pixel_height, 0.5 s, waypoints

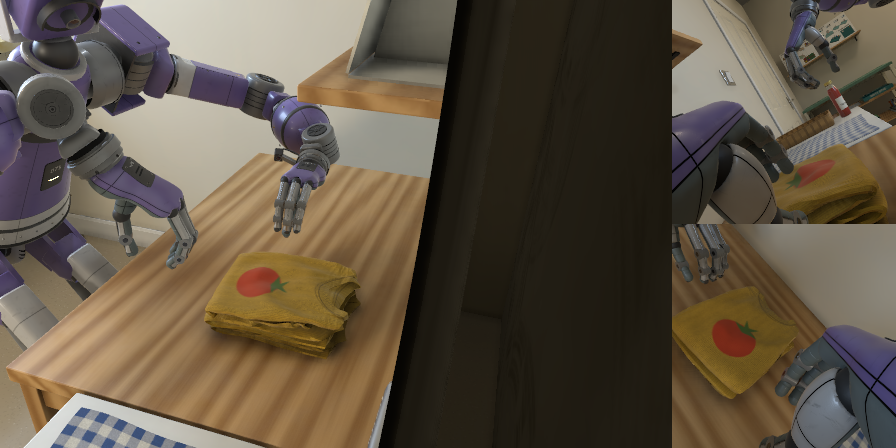R -234 400 634, -12 99 4, 99 12 10, 40, tips 15 20 125, 21 74 126, 4 74 126, -13 75 121. L -77 489 856, -18 76 -62, 9 64 76, 36, tips 15 -21 124, 21 -72 126, 4 -73 125, -13 -73 122. Base. Camera 592, 2 49 87, 100 -3 0

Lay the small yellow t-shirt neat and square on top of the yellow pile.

R153247192t500501500i500499500m500500500r500499500 L288239082487512503501t500500500i500500500m500500500r500500500
